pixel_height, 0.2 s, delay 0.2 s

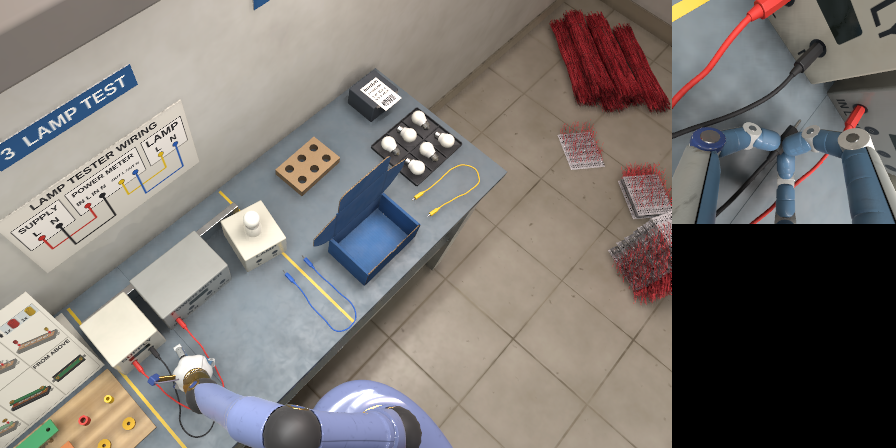R -286 1412 286, -34 82 46, 46 -28 84, 7, tips 0 -13 132, 7 4 128, -11 9 132. Base. Camera 1437, 6 90 44, 100 -7 0

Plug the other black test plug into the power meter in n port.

R185358045500500500493t500504498i500500501m504495497 B500500500
